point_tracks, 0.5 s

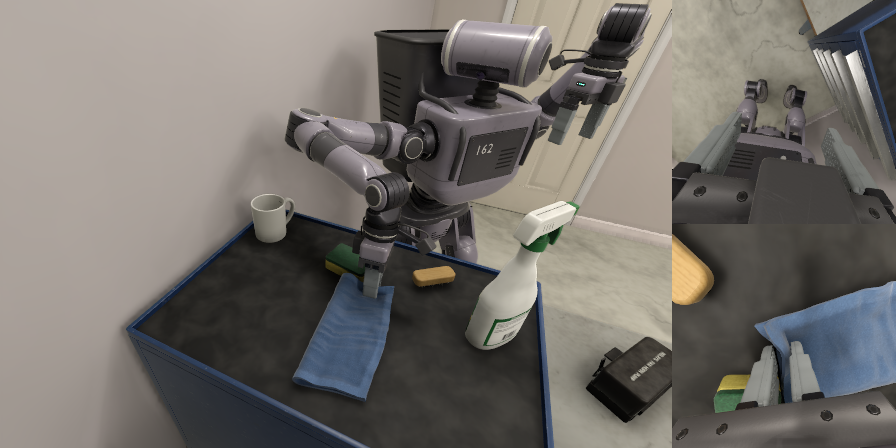R 73 128 673, -7 88 47, -33 43 -84, 18. L 518 -196 727, -3 82 58, -91 22 -36, 94. Camera 1467, 3 -82 -58
0: (378.7, 235.1, 0.617)
1: (373.2, 280.7, 0.689)
2: (368.7, 291.7, 0.657)
10: (598.4, 74.7, 0.658)
11: (554.2, 136.9, 0.707)
12: (587.9, 130.5, 0.748)

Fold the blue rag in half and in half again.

0: (378.4, 237.6, 0.616)
1: (372.0, 284.4, 0.685)
2: (368.9, 292.1, 0.663)
10: (598.4, 74.8, 0.658)
11: (554.2, 136.9, 0.706)
12: (587.9, 130.5, 0.748)
